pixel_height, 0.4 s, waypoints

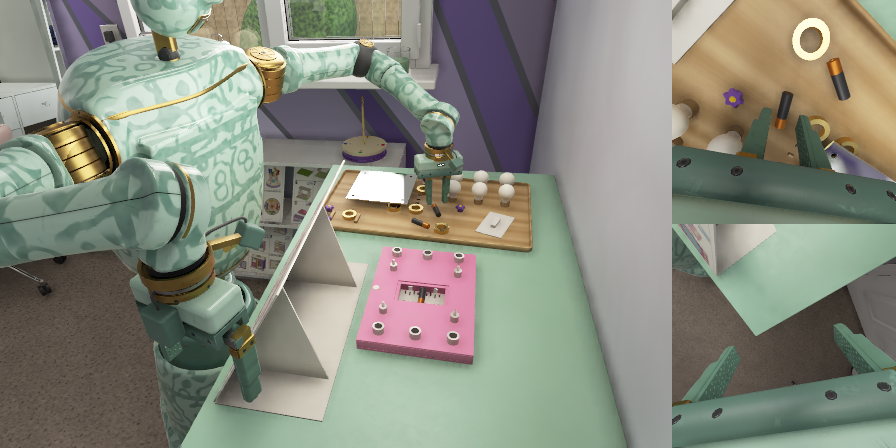R -169 418 374, 1 100 0, 85 0 -52, 110. L 218 651 1110, 1 100 -2, -100 0 -9, 30. Base. Camera 700, -4 54 84, 100 7 0

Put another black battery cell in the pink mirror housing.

R208366282 L436207021500500500500 B500500500
